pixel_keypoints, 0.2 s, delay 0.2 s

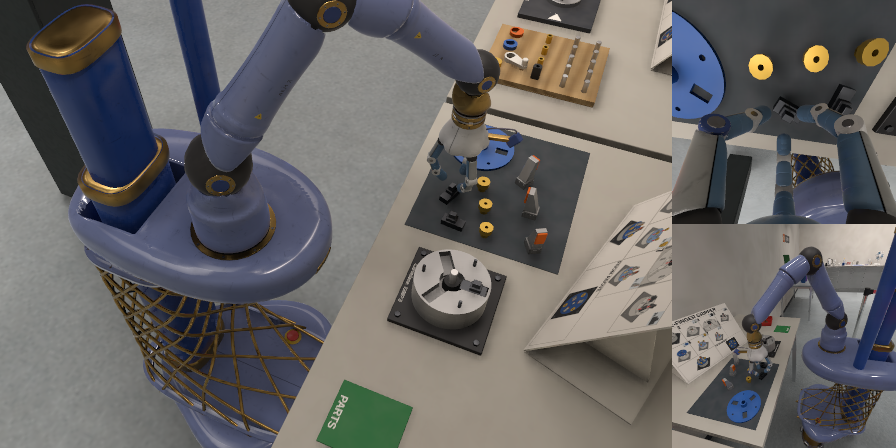R 238 -94 1230, 2 62 78, -68 58 -45, 34, tips 0 -25 146, 21 13 147, -22 12 146. Base. Camera 1817, -2 -62 -78

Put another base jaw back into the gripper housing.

R626363504628417505609441503t500500500i500500500m500500500 B500500500
